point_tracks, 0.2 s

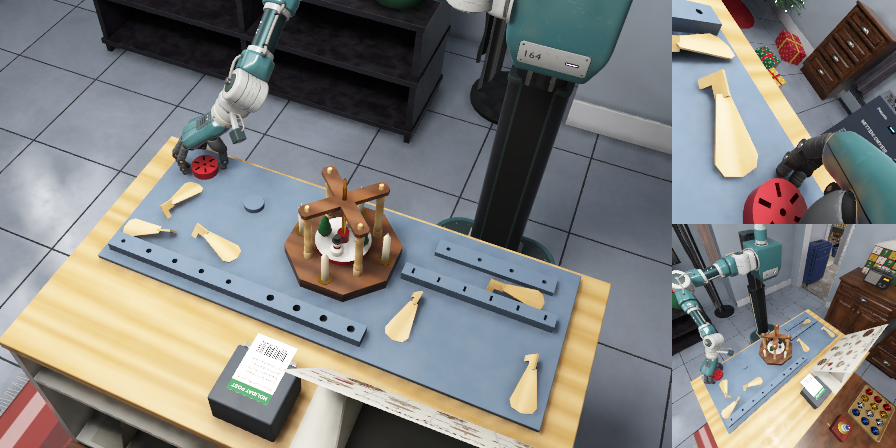R -290 -129 1548, -3 62 78, -99 6 -8, 64, tips 15 7 125, 24 87 126, 6 85 126, -10 40 66, -22 39 59. Base. Camera 1948, 1 -63 -78
0: (196.5, 124.6, 1.454)
1: (222.7, 163.5, 1.552)
2: (183.9, 165.4, 1.545)
3: (0.015, 0.007, 0.125)
4: (0.024, 0.087, 0.126)
5: (0.006, 0.085, 0.126)
6: (-0.010, 0.040, 0.066)
7: (-0.022, 0.039, 0.059)
base: (0.000, 0.000, 0.000)

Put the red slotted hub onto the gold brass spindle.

0: (196.6, 124.5, 1.454)
1: (221.2, 163.4, 1.551)
2: (185.5, 165.2, 1.545)
3: (0.015, 0.011, 0.125)
4: (0.024, 0.084, 0.126)
5: (0.006, 0.081, 0.126)
7: (-0.021, 0.039, 0.059)
